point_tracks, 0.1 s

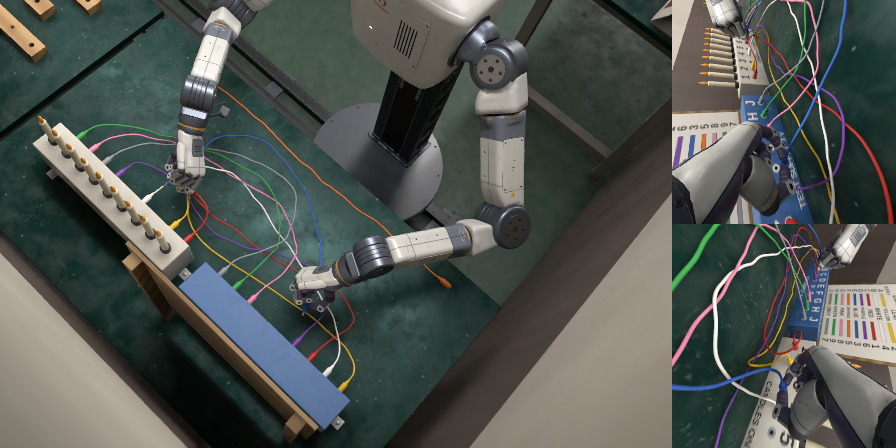R -380 -93 1523, -72 54 44, 50 84 -22, 2, tips 18 35 106, 18 57 108, 6 45 62, -11 43 56, -22 42 51. L -66 184 1453, -26 84 49, 91 37 -16, 1, tips 17 -35 106, 21 -57 108, 7 -46 62, -10 -43 56, -22 -42 51. Base. Camera 1490, 9 -35 -93
0: (203.1, 152.1, 1.471)
1: (168.4, 178.8, 1.526)
2: (172.5, 186.5, 1.521)
3: (0.018, 0.035, 0.106)
4: (0.018, 0.057, 0.108)
5: (0.006, 0.045, 0.062)
6: (-0.011, 0.043, 0.056)
7: (-0.022, 0.042, 0.051)
10: (318.5, 262.8, 1.394)
11: (309.5, 308.6, 1.451)
12: (300.9, 304.8, 1.454)
13: (0.017, -0.035, 0.106)
14: (0.021, -0.057, 0.108)
15: (0.007, -0.046, 0.062)
16: (-0.010, -0.043, 0.056)
17: (-0.022, -0.042, 0.051)
base: (0.000, 0.000, 0.000)

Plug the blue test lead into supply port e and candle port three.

0: (199.7, 163.3, 1.465)
1: (166.9, 194.4, 1.516)
2: (171.9, 201.1, 1.513)
3: (0.020, 0.051, 0.096)
4: (0.022, 0.043, 0.099)
6: (-0.011, 0.044, 0.055)
7: (-0.021, 0.042, 0.051)
10: (313.0, 271.7, 1.396)
11: (297.2, 317.3, 1.445)
12: (289.7, 312.5, 1.450)
13: (0.019, -0.050, 0.097)
14: (0.021, -0.043, 0.099)
16: (-0.010, -0.044, 0.056)
17: (-0.021, -0.042, 0.051)
